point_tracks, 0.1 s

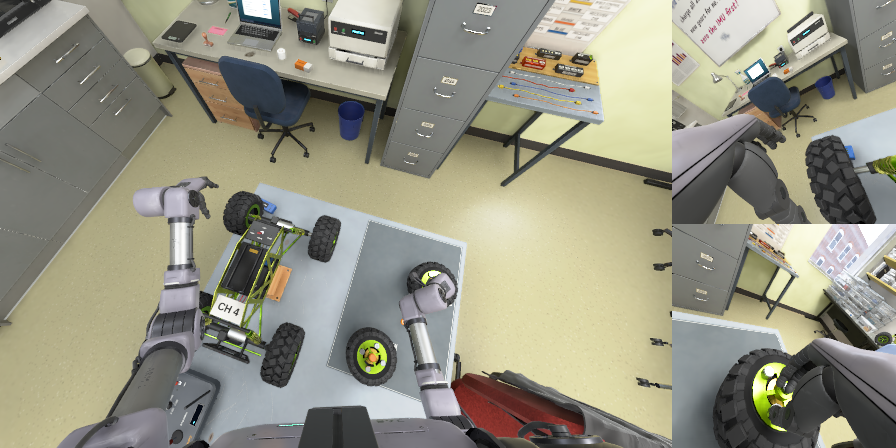R 367 233 869, 0 36 93, 88 -45 17, 25, tips 15 27 124, 22 67 125, 5 67 125, -11 41 64, -27 38 58. L -439 -83 783, 0 36 93, 4 93 -36, 96, tips 15 12 123, 26 -105 124, 5 -106 125, -16 -106 122, -40 -102 103. Base. Camera 1773, 0 -36 -93
0: (443.5, 279.1, 0.757)
1: (425.0, 285.9, 0.865)
2: (434.2, 280.2, 0.873)
3: (0.015, 0.027, 0.124)
4: (0.022, 0.067, 0.125)
5: (0.005, 0.067, 0.125)
6: (-0.011, 0.041, 0.064)
7: (-0.027, 0.038, 0.058)
10: (188.4, 180.9, 0.671)
11: (206.5, 214.6, 0.762)
12: (212.0, 184.9, 0.804)
13: (0.015, 0.012, 0.123)
14: (0.026, -0.105, 0.124)
15: (0.005, -0.106, 0.125)
16: (-0.016, -0.106, 0.122)
17: (-0.040, -0.102, 0.103)
base: (0.000, 0.000, 0.000)

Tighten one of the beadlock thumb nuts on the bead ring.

0: (445.3, 270.7, 0.768)
1: (427.0, 279.0, 0.875)
2: (435.5, 272.5, 0.884)
3: (0.014, 0.027, 0.124)
6: (-0.012, 0.041, 0.065)
7: (-0.027, 0.038, 0.059)
10: (188.3, 180.8, 0.671)
11: (206.5, 214.4, 0.762)
12: (212.0, 184.8, 0.804)
